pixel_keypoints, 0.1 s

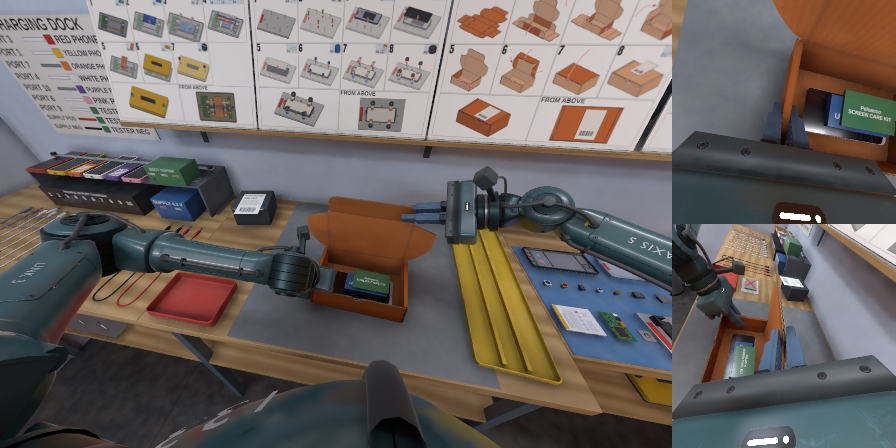R 151 -21 466, -84 0 54, 20 -93 31, 8. L -46 134 561, 14 26 96, 97 15 -18, 9. Base. Camera 508, 0 -76 -65

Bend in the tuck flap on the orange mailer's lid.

R636508490569499509572484485 L468575499484580501478577498 B500500500
